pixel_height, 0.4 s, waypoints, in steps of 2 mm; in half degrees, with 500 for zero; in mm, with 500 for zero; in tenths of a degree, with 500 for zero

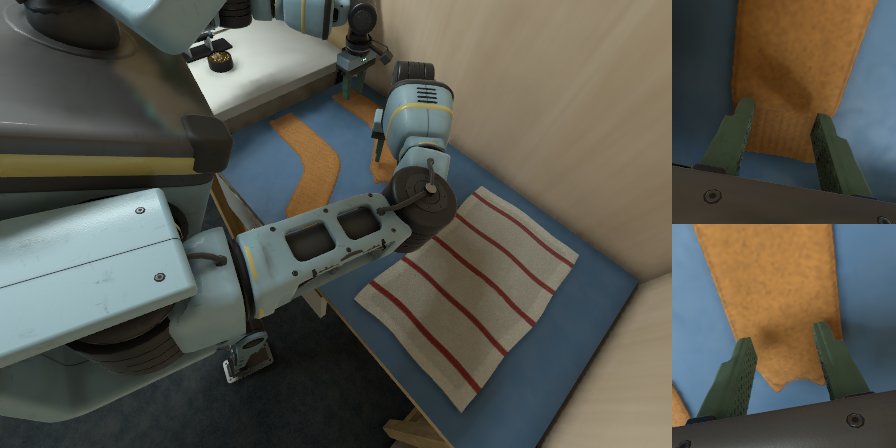R 166 553 543, -1 100 -1, 99 1 -17, 44. L 82 555 809, -1 100 -1, -71 -1 -70, 44. Base. Camera 1426, 5 85 53, 100 -6 0

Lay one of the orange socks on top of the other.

R386163425500500500500 L352098424500500500500 B500500500
